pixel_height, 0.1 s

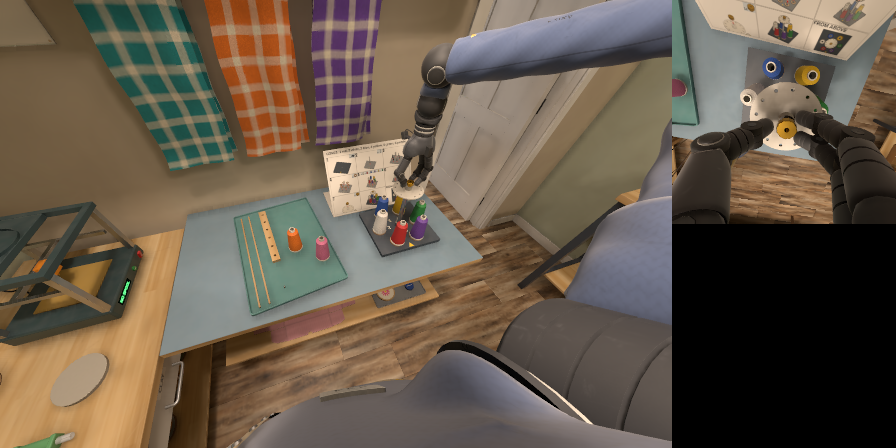R 268 493 675, 0 100 0, 90 0 43, 27, tips 0 -25 177, 15 24 178, -15 24 178. Base. Camera 759, 0 73 68, 100 0 0

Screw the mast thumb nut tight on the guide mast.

R409180266500471500493t500505500i500495500m500500500
